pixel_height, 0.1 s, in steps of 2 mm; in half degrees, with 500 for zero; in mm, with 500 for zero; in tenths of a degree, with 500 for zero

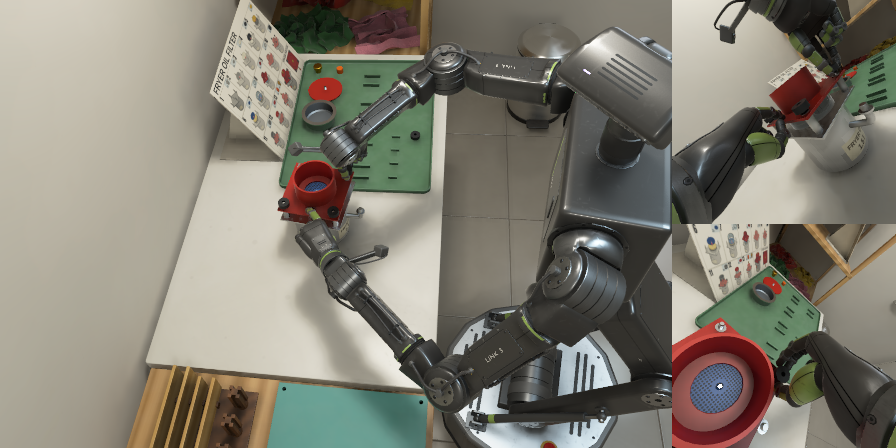R -85 1161 968, 1 100 -1, 11 1 99, 23, tips 12 27 124, 24 65 125, 6 66 125, -10 40 63, -21 39 57. L -165 1212 809, -28 82 51, 40 58 -71, 0, tips 33 -78 95, 29 -110 121, 5 -40 64, -10 -38 58, -22 -37 55. Base. Camera 2087, -8 82 57, 100 9 0

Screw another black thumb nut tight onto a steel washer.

R345169463500500500503t501499500i500502500m500501499r500500500l500500500 L314237435498500499500t500500500i499507503m500500500r500500500l500500500 B500500500
